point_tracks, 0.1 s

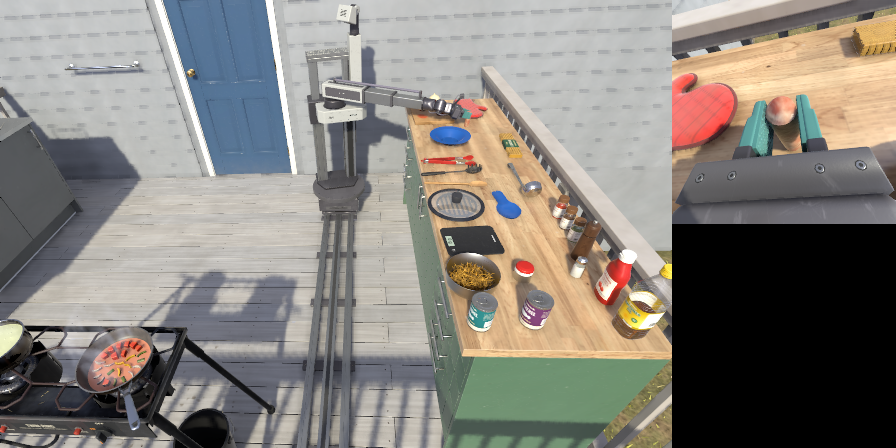R 805 -668 2272, 97 23 13, -5 64 -77, 28. Base. Camera 1962, -6 -77 -63
0: (448.8, 108.1, 2.256)
1: (466.2, 111.8, 2.290)
2: (467.9, 115.0, 2.253)
base: (0.000, 0.000, 0.000)

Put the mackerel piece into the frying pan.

0: (449.3, 104.8, 2.243)
1: (466.8, 108.6, 2.276)
2: (468.5, 111.6, 2.241)
